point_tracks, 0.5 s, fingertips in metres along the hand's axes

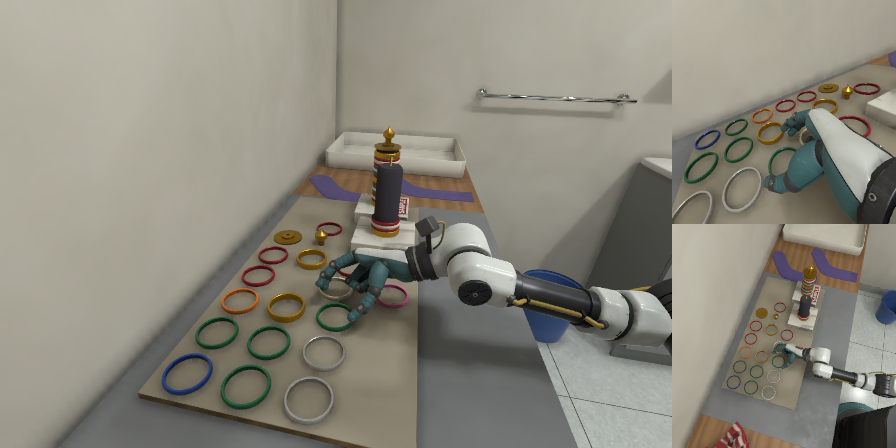R 4 127 587, -69 73 -6, -56 -47 68, 75, tips 15 2 124, 24 91 125, 6 92 125, -10 40 66, -22 39 59. Base. Camera 438, 2 -89 -45
0: (384.5, 246.1, 0.595)
1: (353.9, 314.7, 0.555)
2: (322.9, 280.7, 0.620)
3 thumb: (0.015, 0.002, 0.124)
4 index: (0.024, 0.091, 0.125)
5 middle: (0.006, 0.092, 0.125)
6 ring: (-0.010, 0.040, 0.066)
7 little: (-0.022, 0.039, 0.059)
base: (0.000, 0.000, 0.000)

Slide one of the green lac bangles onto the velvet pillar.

0: (382.8, 247.3, 0.598)
1: (353.4, 315.9, 0.558)
2: (321.8, 282.5, 0.621)
3 thumb: (0.016, 0.002, 0.124)
7 little: (-0.021, 0.039, 0.060)
